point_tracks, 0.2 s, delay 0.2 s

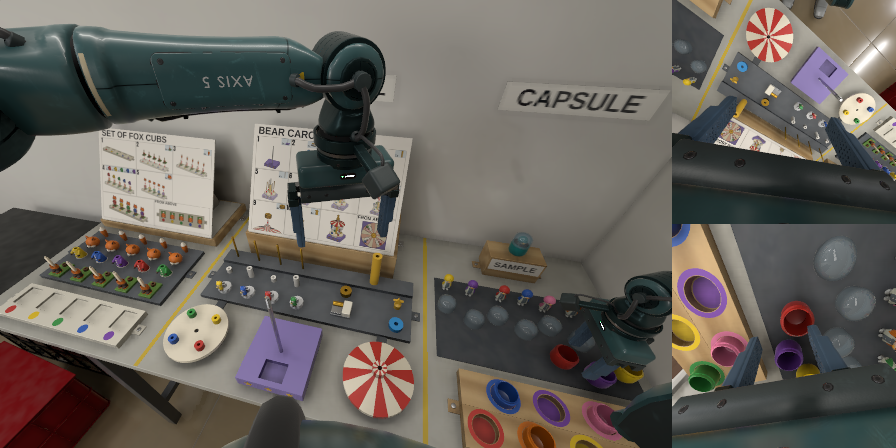R 498 267 559, 0 77 64, 24 -62 75, 57. L 10 12 405, 0 77 64, -98 11 -13, 110. Base. Head -10 40. Camera 630, 0 -77 -64
0: (622.1, 323.5, 0.483)
1: (591.5, 375.7, 0.530)
2: (575.1, 338.1, 0.588)
10: (343.1, 154.7, 0.327)
11: (296.7, 236.2, 0.396)
12: (384.5, 225.9, 0.413)
base: (0.000, 0.000, 0.000)
head: (-0.174, 0.698)

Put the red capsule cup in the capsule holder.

0: (607.8, 316.7, 0.505)
1: (579.7, 367.1, 0.553)
2: (565.0, 331.7, 0.611)
10: (343.0, 154.7, 0.327)
11: (296.6, 236.3, 0.396)
12: (384.5, 226.0, 0.413)
head: (-0.176, 0.698)
